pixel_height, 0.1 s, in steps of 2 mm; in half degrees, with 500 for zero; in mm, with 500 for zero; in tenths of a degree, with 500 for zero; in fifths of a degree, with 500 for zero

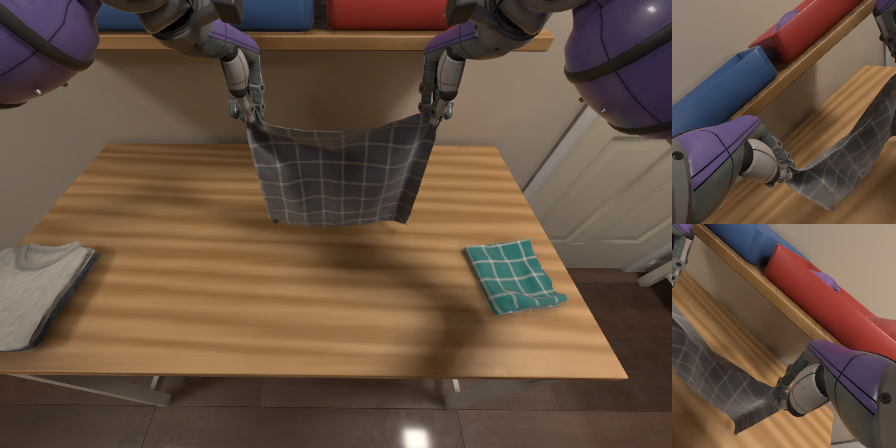R 142 221 384, 0 100 0, -20 0 98, 0, tips 15 40 124, 23 51 126, 3 46 124, -12 46 121. L -127 221 385, 0 100 0, -21 0 -98, 0, tips 15 -45 125, 23 -54 127, 2 -47 125, -13 -47 122. Base. Head 0 52. Camera 1318, 0 78 62, 100 0 0

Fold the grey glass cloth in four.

R431118543t504529486i496480490m502492496r500500500 L250118543t504472486i496521491m502508495r500499500 B500500500
